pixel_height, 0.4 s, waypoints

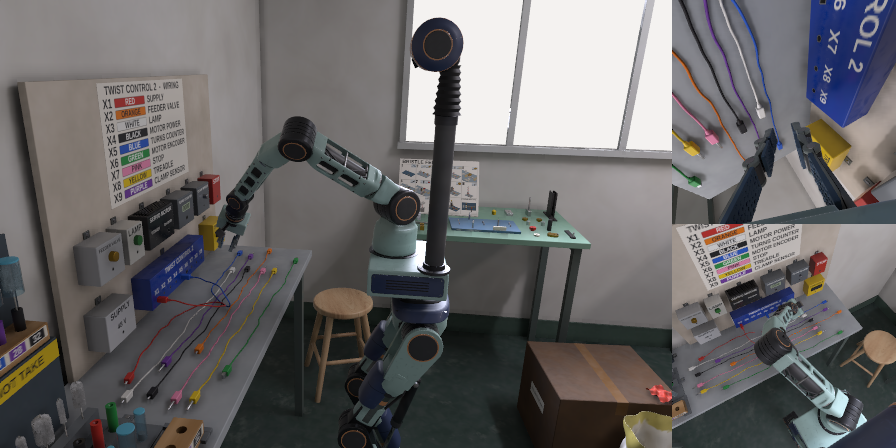R -378 615 1671, -31 77 56, -93 -36 -2, 27. Base. Camera 744, 1 30 95, 100 -2 0

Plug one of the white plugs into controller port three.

R228245112519512475500
